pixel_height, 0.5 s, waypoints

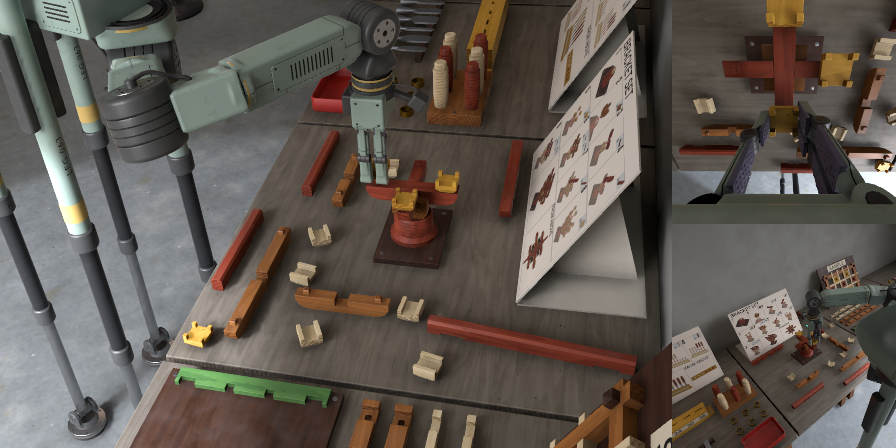R 1 792 1174, 0 100 0, -26 0 -96, 33. Base. Camera 939, -5 61 79, 100 8 0

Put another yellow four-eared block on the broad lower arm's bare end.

R376170134500500499467
